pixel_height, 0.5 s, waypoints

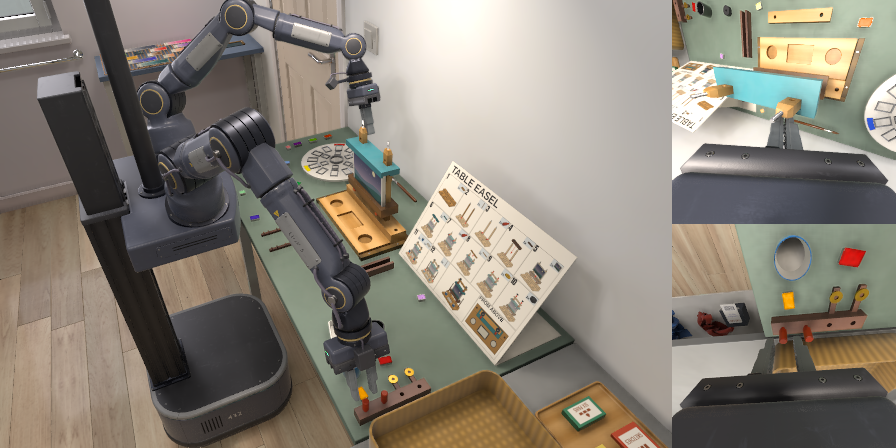R 23 836 553, 13 95 -29, 91 0 41, 26. L 70 655 1258, 18 91 -38, -37 42 83, 2. Base. Camera 911, -2 62 79, 100 4 0

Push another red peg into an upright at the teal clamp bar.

R363399045501499500500 L368129256502500500504 B500500500
